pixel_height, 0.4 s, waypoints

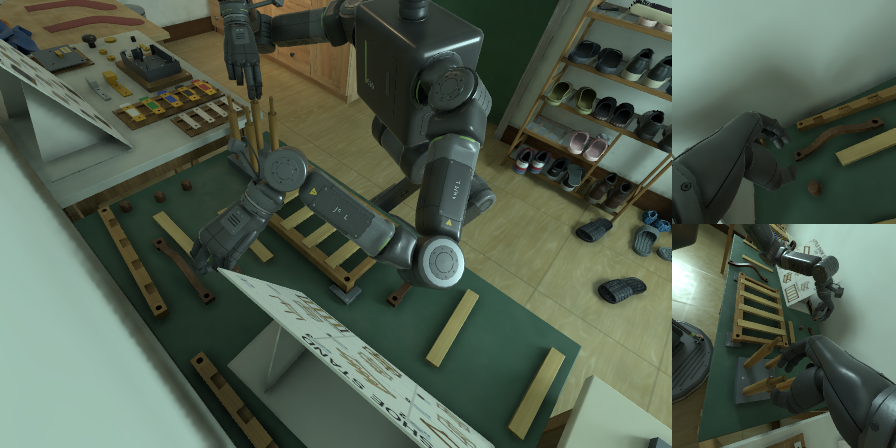R -178 433 811, 0 100 0, 28 0 -96, 34, tips 15 22 124, 24 71 125, 6 72 125, -10 40 66, -22 39 60. L -184 531 369, -26 96 3, 64 15 76, 34, tips 15 -22 124, 24 -72 126, 7 -71 125, -10 -40 66, -22 -39 59. Base. Camera 635, 5 75 66, 100 -7 0

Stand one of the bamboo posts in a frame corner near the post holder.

R252088201500500500500t500500500i500499500m500501500r500500500l500500500 L197297093499448508501t500500500i500500499m500500500r500500500l500500500 B500500500
